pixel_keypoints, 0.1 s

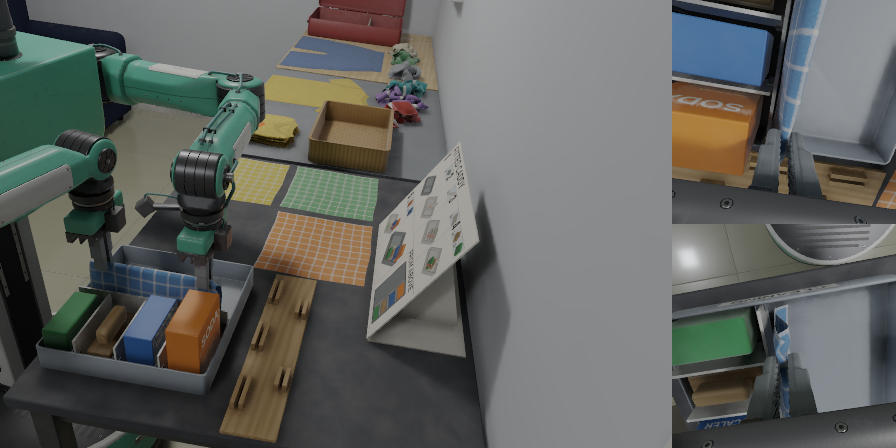R -416 67 935, -10 84 53, 12 -52 85, 8. L -231 97 920, -11 84 53, 13 -52 84, 8. Base. Camera 1523, 11 -84 -53

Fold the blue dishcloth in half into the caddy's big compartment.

R260464503266555505272544501 L368490504371570501368582506 B500500500
